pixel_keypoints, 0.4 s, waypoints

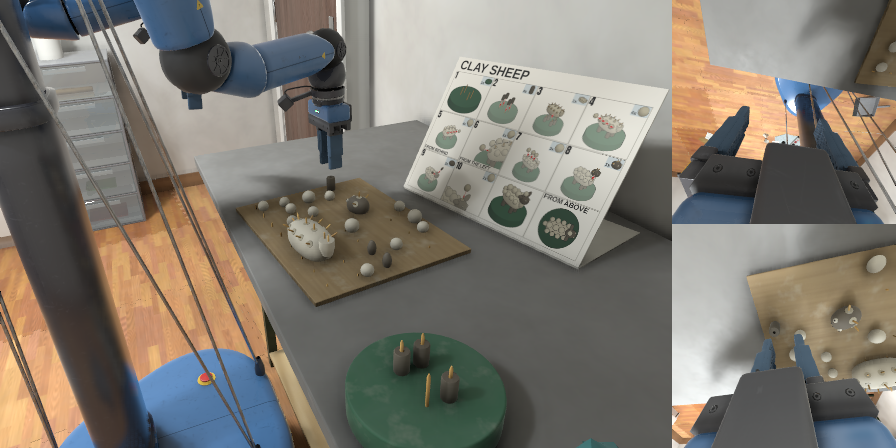R -11 -135 1048, 4 89 46, 48 39 -79, 30. L -317 -276 1088, -3 89 45, 39 42 -82, 94. Base. Camera 454, -4 -88 -47

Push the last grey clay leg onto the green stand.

R491329521488405520498415521 L350225500360320499352304500
